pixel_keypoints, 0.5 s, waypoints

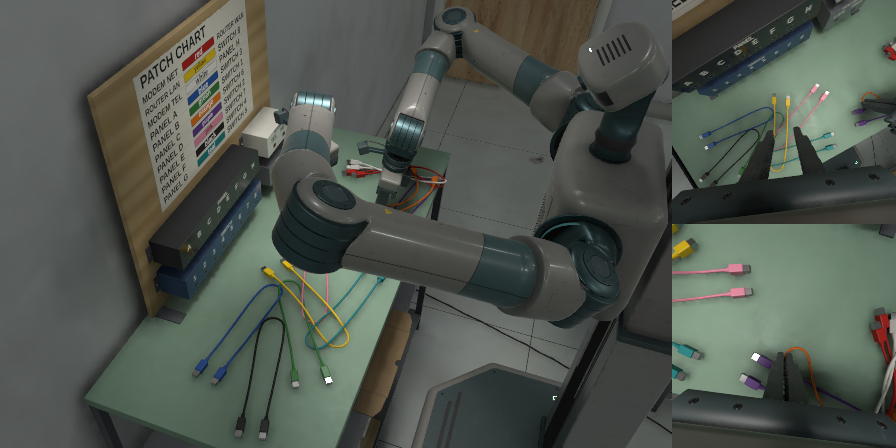R 101 -23 1568, -22 70 68, 21 -65 73, 3. L -72 -18 1263, -12 67 73, 67 -49 56, 36. Base. Camera 1054, 2 -74 -67

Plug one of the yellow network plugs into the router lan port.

R553429496538491492540474502 L469421500 B500500500
